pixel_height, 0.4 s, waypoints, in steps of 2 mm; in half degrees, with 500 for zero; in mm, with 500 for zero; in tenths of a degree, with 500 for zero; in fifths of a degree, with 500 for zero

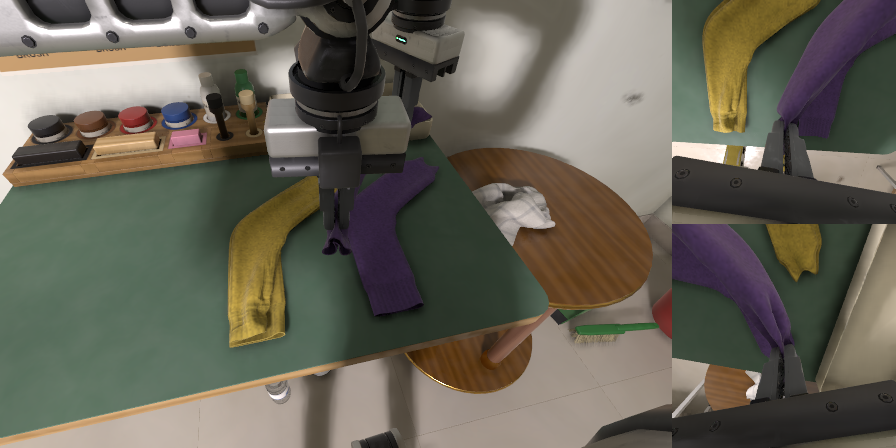R 99 250 445, 0 100 0, -61 0 79, 4. L 0 251 237, 0 100 0, 100 0 6, 4. Base. Head -15 48. Camera 1149, 0 74 67, 100 0 0

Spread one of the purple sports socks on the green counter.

R395113446500483500502 L360221446500483499502 B500500500
